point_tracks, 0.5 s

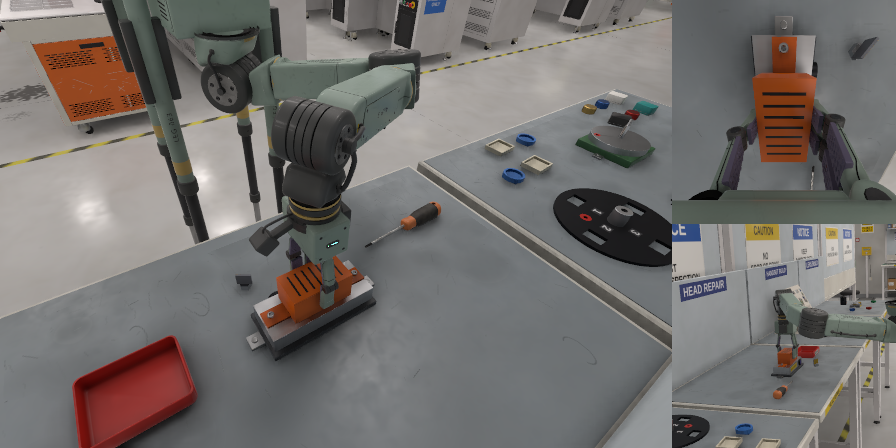R -32 88 530, -4 73 68, -55 -58 60, 55. Base. Camera 499, 4 -74 -67
0: (313.9, 223.1, 0.449)
1: (327.2, 298.5, 0.507)
2: (301.7, 264.9, 0.552)
base: (0.000, 0.000, 0.000)

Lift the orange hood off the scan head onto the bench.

0: (314.0, 219.2, 0.444)
1: (325.7, 293.5, 0.506)
2: (303.2, 264.1, 0.545)
